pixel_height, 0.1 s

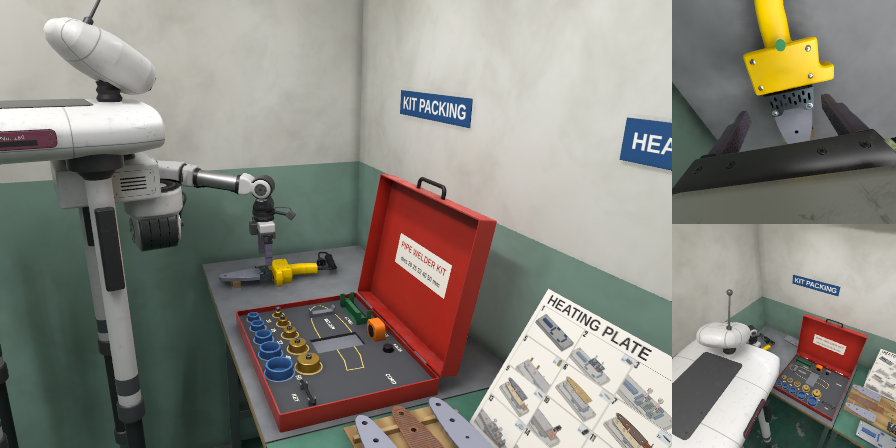R -218 595 1538, 0 100 1, 33 1 -95, 99. Base. Camera 676, 0 30 95, 100 -1 0

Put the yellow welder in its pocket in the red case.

R265257073500499500500 B500500500
